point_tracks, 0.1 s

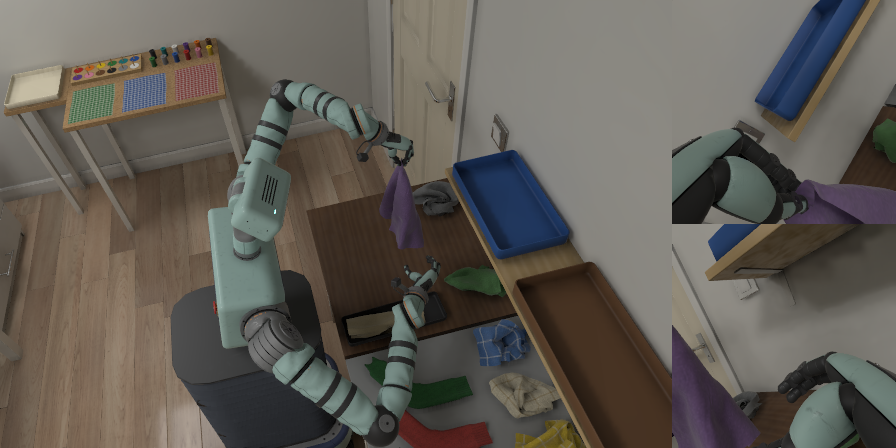R 234 113 1580, -23 -46 86, 94 -34 6, 55, tips 13 6 105, 18 73 105, 4 73 105. L 185 -171 1522, 22 52 82, -98 15 16, 0, tips 13 -29 105, 18 -41 105, 6 -41 106. Base. Camera 2262, -9 -64 -76
0: (433.0, 286.1, 1.477)
1: (405.0, 267.3, 1.578)
2: (429.2, 258.2, 1.583)
3: (0.013, 0.006, 0.105)
4: (0.018, 0.073, 0.105)
5: (0.004, 0.073, 0.105)
10: (396.9, 131.9, 1.423)
11: (398.8, 161.4, 1.523)
12: (406.0, 160.1, 1.520)
13: (0.013, -0.029, 0.105)
14: (0.018, -0.041, 0.105)
15: (0.006, -0.041, 0.106)
base: (0.000, 0.000, 0.000)

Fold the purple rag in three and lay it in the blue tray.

0: (433.0, 286.2, 1.477)
1: (404.9, 267.4, 1.578)
2: (429.3, 258.2, 1.583)
3: (0.013, 0.005, 0.105)
5: (0.004, 0.072, 0.105)
10: (396.8, 133.7, 1.419)
11: (397.7, 160.7, 1.524)
12: (405.0, 160.4, 1.520)
13: (0.015, -0.053, 0.095)
14: (0.016, -0.027, 0.098)
15: (0.004, -0.033, 0.101)
